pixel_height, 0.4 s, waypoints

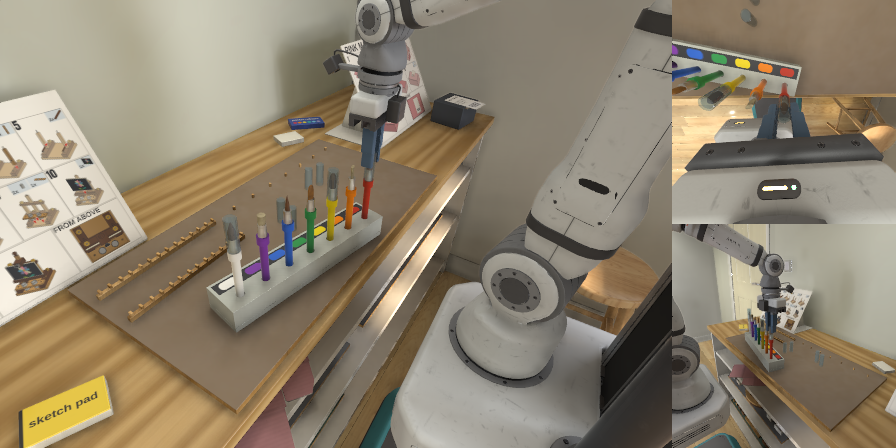R 76 314 630, 0 100 0, 46 0 89, 18. Base. Camera 502, 3 59 81, 100 -5 0

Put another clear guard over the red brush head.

R369157186500500500511 B500500500
